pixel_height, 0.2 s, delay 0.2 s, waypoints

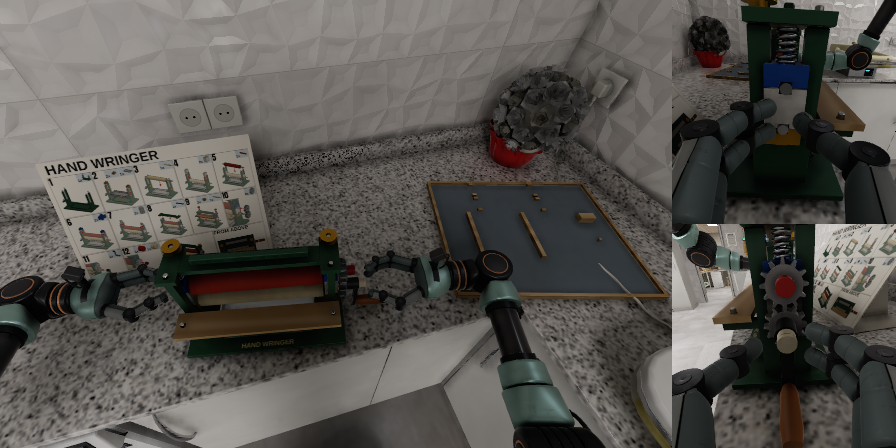R 76 547 326, -100 3 -7, -7 1 100, 35, tips 0 -27 145, 12 25 146, -12 25 147. L -329 526 292, 100 0 9, 9 0 -100, 13, tips 0 16 146, 12 -14 147, -12 -14 147. Base. Head 0 49. Camera 657, 0 75 66, 100 0 0

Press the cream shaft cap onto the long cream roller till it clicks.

R423259200500501500515t500493500i500508500m500508500 L081276221500500501536t500518500i500482500m500481500 B500500500 E499500
